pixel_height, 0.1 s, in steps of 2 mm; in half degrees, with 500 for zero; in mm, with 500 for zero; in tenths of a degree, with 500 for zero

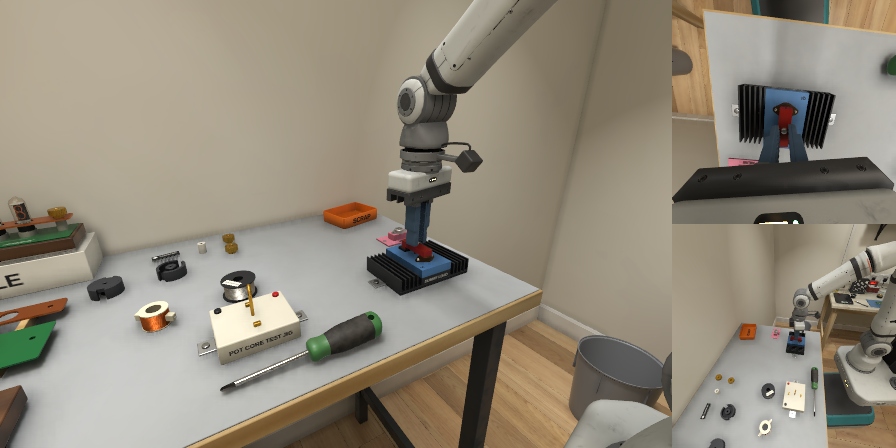R 135 220 515, -1 100 1, -79 0 -62, 12. Base. Camera 1107, -1 35 94, 100 3 0

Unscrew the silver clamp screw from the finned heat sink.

R415236443500500500488
